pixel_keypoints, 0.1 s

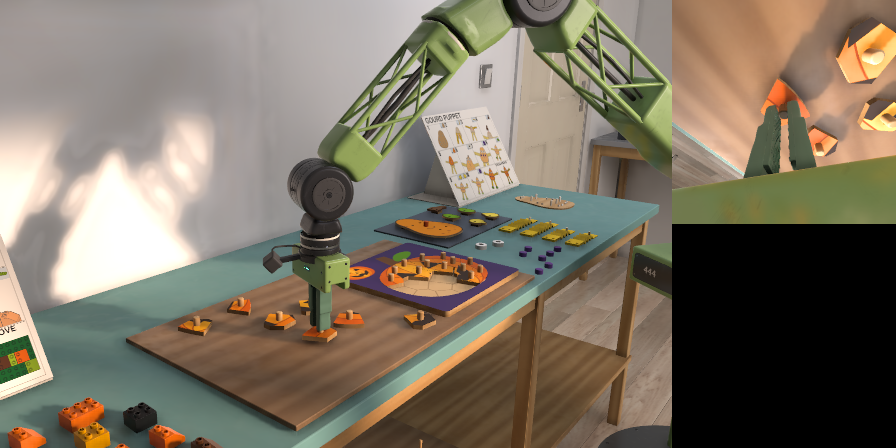R -27 177 1085, 0 96 27, -52 -24 82, 11. Base. Camera 497, 0 -96 -28

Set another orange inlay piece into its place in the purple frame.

R486535500490639502482632498 B500500500
